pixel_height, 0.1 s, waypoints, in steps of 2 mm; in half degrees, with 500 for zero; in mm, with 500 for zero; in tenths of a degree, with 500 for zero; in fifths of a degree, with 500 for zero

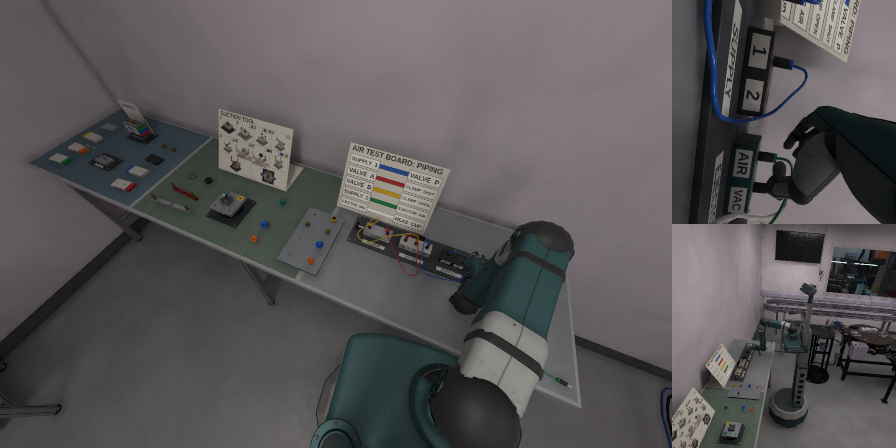R 566 868 414, 85 47 25, -11 -30 95, 12, tips 17 28 106, 17 66 108, 6 43 74. Base. Head 18 55. Camera 1799, 0 82 58, 100 0 0

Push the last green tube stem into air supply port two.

R491273473500501498501t500499500i500500500m500500499 B500500500 E500499
